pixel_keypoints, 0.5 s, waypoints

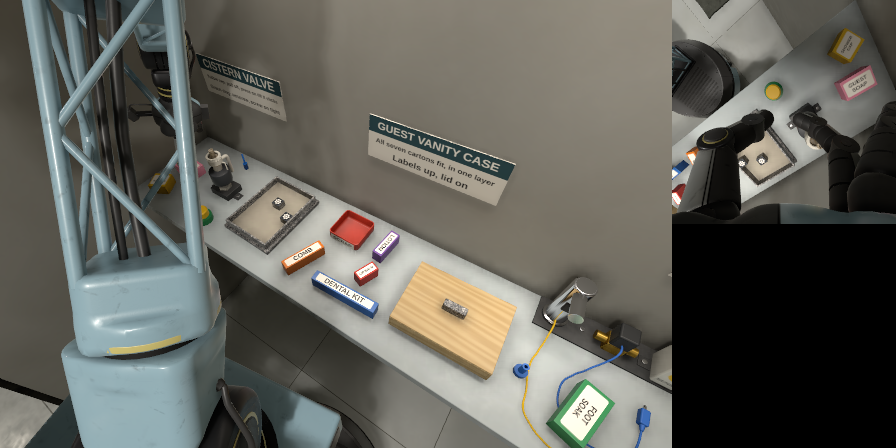R -368 -156 861, -14 66 74, -28 -74 61, 25, tips 0 -26 176, 30 124 157, 0 22 178, -30 124 157. Camera 745, -5 -62 -78

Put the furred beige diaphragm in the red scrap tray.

R360328495356387509363375501t500506498i500500501m500492498r500499501
